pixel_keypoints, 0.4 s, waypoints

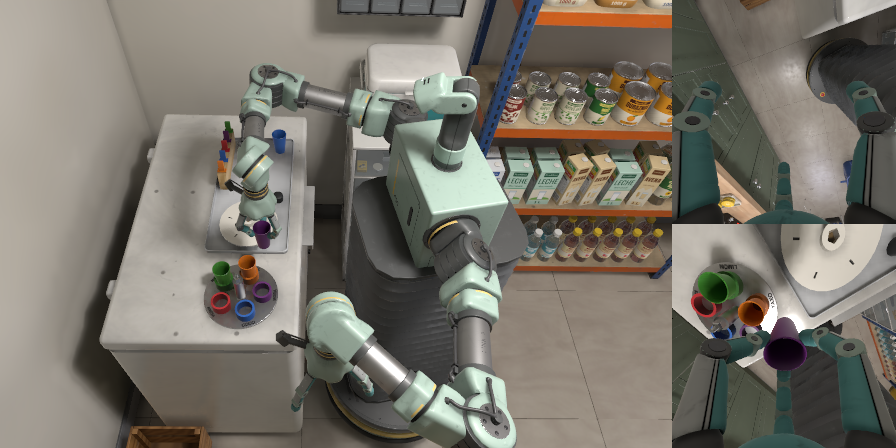R -197 13 1368, -3 61 79, 90 -33 29, 39, tips 0 -26 146, 24 14 146, -26 14 146. L -14 300 1014, -3 61 79, -21 -78 59, 142, tips 0 82 147, 71 -41 147, -71 -41 147. Base. Camera 1275, 3 -61 -79

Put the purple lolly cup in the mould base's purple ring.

R418516471414564474429552472t500508497i489494495m510495496 L493689500 B500500500
